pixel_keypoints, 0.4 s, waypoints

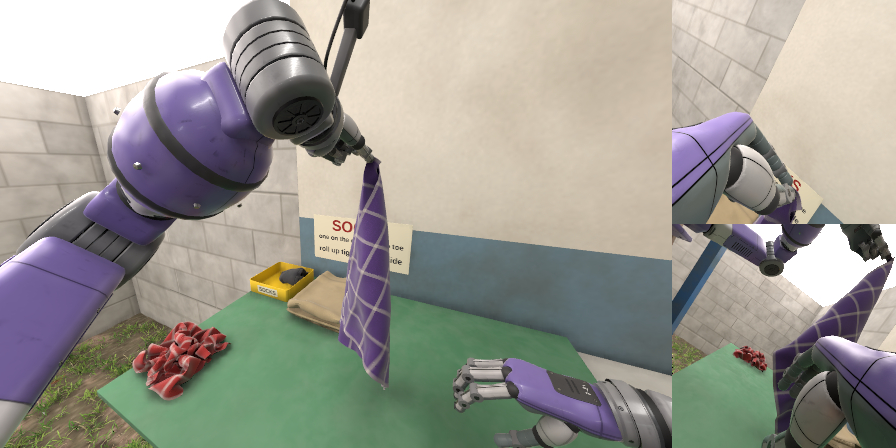R 210 280 320, -51 72 46, -73 -65 21, 51, tips 14 14 124, 21 80 125, 3 80 126, -13 80 122. L 49 -117 377, 73 26 64, 53 38 -76, 0, tips 13 -41 124, 16 -54 125, 6 -45 62, -10 -43 56. Base. Head 25 15. Camera 1335, 0 -97 -26

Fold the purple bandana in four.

R726742502668824500622758503t500501500i500499500m500500500r500500500 L486334530541394535532394533t503489496i502511496m500500500r500500500 B500499500 E500501
